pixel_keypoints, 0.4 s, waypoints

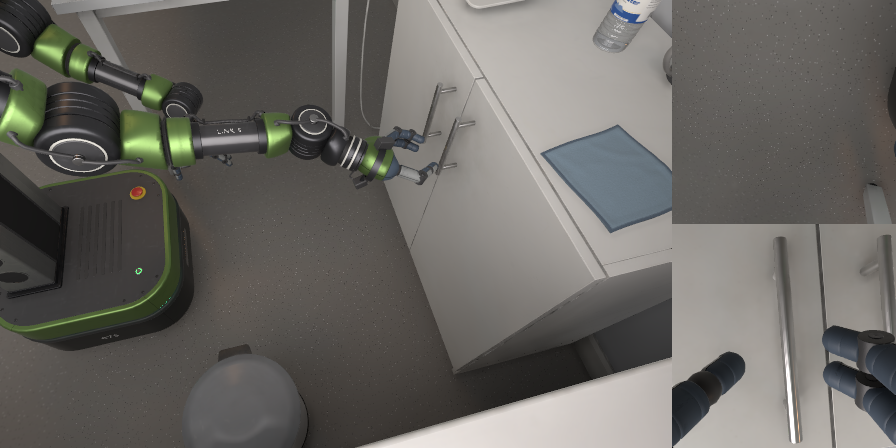R 170 -135 791, 84 -14 52, -41 -79 45, 45, tips 0 -32 145, 12 30 146, -12 30 146. L -372 -158 1129, 21 43 88, -95 31 7, 126, tips 0 75 145, 12 -74 147, -12 -74 147. Camera 1304, 1 -49 -87

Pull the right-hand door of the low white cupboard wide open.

R537400498593412499578380496t500500500i500500500m500500500 L349389531
